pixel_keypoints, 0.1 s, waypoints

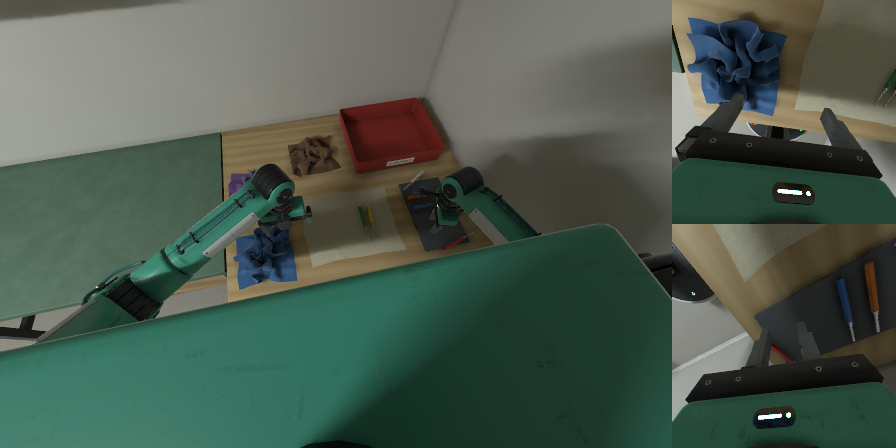R 310 -2 834, 0 46 89, 9 -88 46, 36. L -136 12 763, 0 47 88, 98 -19 10, 110. Base. Head -12 62. Camera 833, 0 -46 -89

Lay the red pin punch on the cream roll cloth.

R616471500602513500600488500 L445473499474498500430511500 B500500500
